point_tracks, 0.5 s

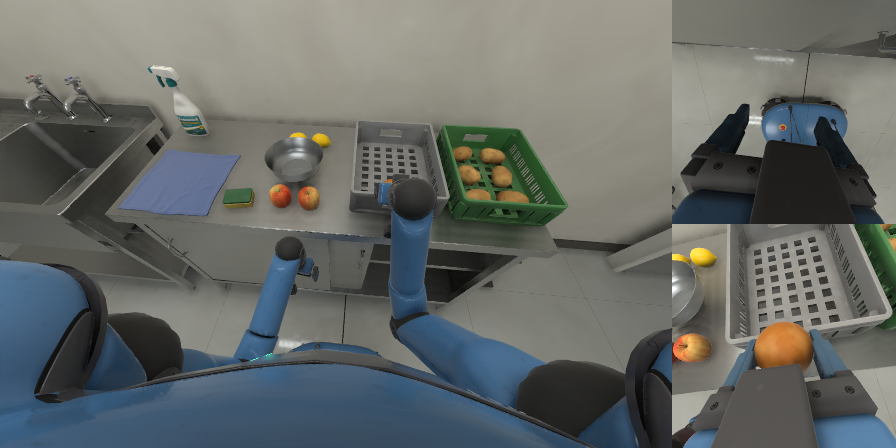R 155 -89 624, 7 -19 98, 100 8 -6, 71. L -123 181 808, 2 49 87, 98 18 -12, 94. Camera 1519, 0 -57 -82
0: (399.8, 194.1, 0.506)
1: (374.1, 190.0, 0.626)
2: (407.2, 192.3, 0.621)
10: (295.4, 261.6, 0.704)
11: (316.3, 276.4, 0.801)
12: (286.0, 269.8, 0.815)

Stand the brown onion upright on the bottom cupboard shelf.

0: (403.4, 241.3, 0.532)
1: (380.0, 232.6, 0.654)
2: (408.3, 234.9, 0.649)
10: (295.4, 261.6, 0.704)
11: (316.3, 276.4, 0.802)
12: (286.0, 269.8, 0.815)
